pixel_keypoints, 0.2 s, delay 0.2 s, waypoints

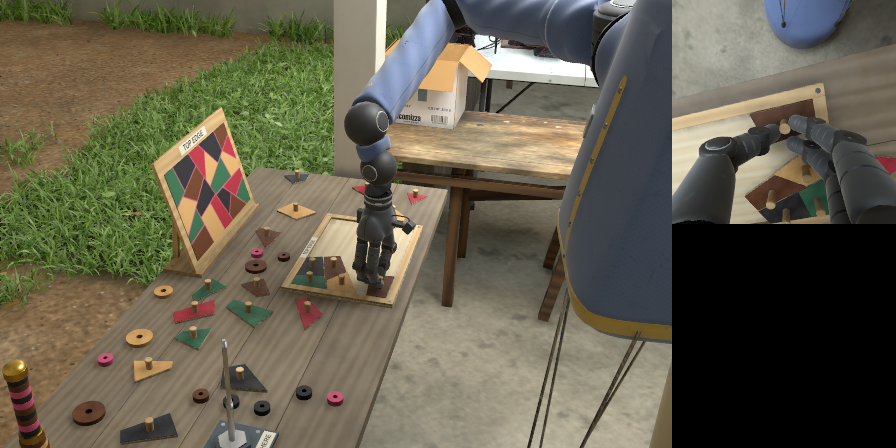R 91 113 1728, 1 88 48, -54 41 -73, 8, tips 0 -16 176, 15 15 178, -15 14 178. Base. Camera 966, 0 -88 -48

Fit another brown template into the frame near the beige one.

R541505499543572498537578501t500501499i500499500m500500500 B500500500
